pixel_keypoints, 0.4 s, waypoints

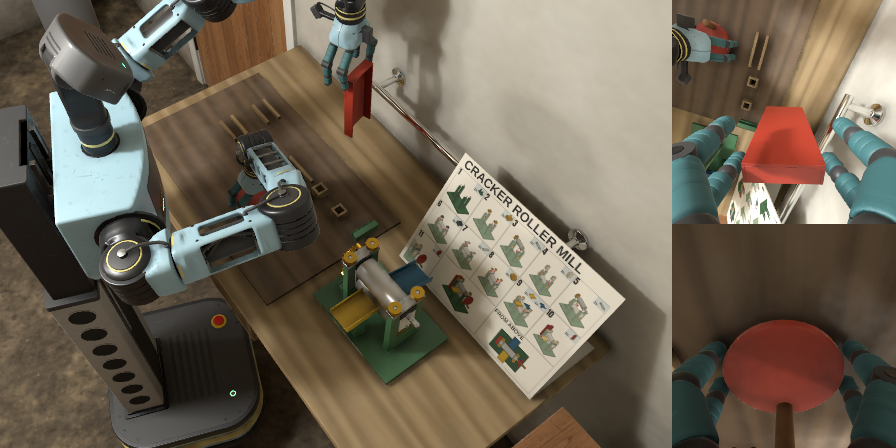R -190 -64 1593, -10 44 89, -82 47 -33, 102, tips 18 -59 131, 19 59 131, -19 59 131, -19 -60 131. L 28 -325 1383, 0 57 82, 57 -67 47, 86, tips 19 51 131, 19 -51 131, -19 -43 131, -19 43 131. Base. Camera 2119, -1 -57 -82

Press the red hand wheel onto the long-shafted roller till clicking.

R421421500440444499402474502t500511500i500489500m500489500r500512500 L513198500527246501497290499t500499500i500500500m500507500r500494500 B500500500
